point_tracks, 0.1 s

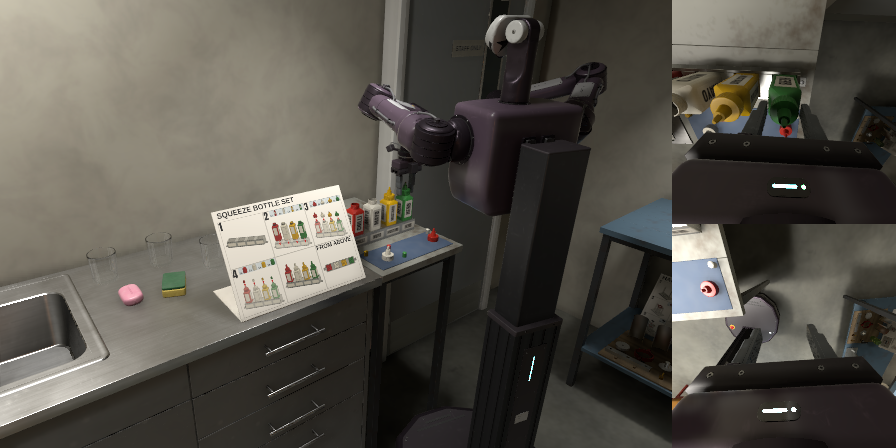R 543 -156 1767, -1 92 39, 79 -23 57, 64. L 257 -125 1816, -1 92 39, 83 -21 52, 47. Base. Camera 751, 1 -92 -39
0: (489.1, 147.5, 1.720)
1: (477.3, 182.0, 1.744)
2: (491.6, 177.9, 1.791)
10: (406.1, 158.1, 1.769)
11: (410.6, 187.8, 1.833)
12: (397.1, 191.0, 1.798)
base: (0.000, 0.000, 0.000)

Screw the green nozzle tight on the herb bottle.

0: (489.1, 147.5, 1.720)
1: (477.3, 182.0, 1.744)
2: (491.6, 177.8, 1.791)
10: (406.1, 158.1, 1.768)
11: (407.1, 186.9, 1.842)
12: (400.6, 192.0, 1.788)
